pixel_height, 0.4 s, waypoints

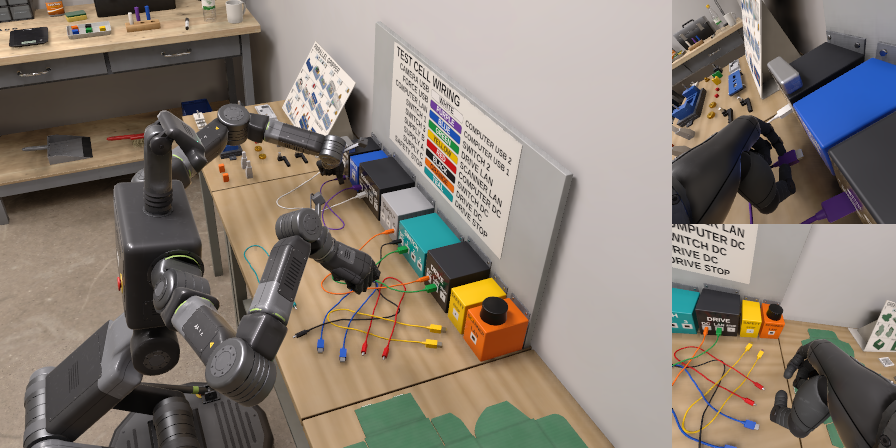R 39 941 1061, 5 97 25, 99 0 -17, 8, tips 18 30 107, 18 64 108, 7 43 74, -10 41 66, -22 39 60. L 8 1147 1798, 20 98 8, 30 1 -95, 4, tips 17 -34 106, 19 -60 109, 7 -45 62, -10 -43 56, -22 -42 51. Base. Camera 1183, 0 59 81, 100 0 0

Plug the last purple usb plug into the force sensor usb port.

R354282241500500500500t500500500i500500500m500500500r500500500l500500499 L340180033500500499496t502480486i504522484m500500500r500501500l500500500
